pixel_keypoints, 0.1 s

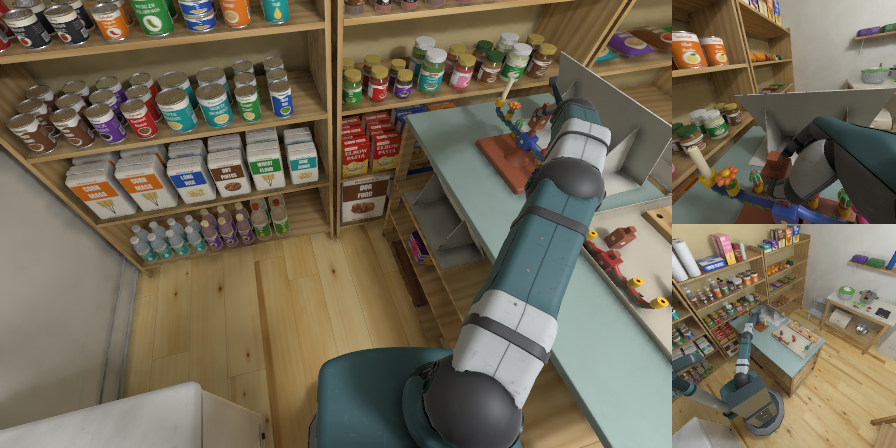R 617 -328 919, -15 -21 97, 97 -19 11, 19, tips 16 22 124, 15 67 125, 6 45 63. Base. Head 0 54. Camera 768, 0 -58 -81

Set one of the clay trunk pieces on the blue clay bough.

R743326502702336503709334501t501508499i501492498m500500500 B500500500
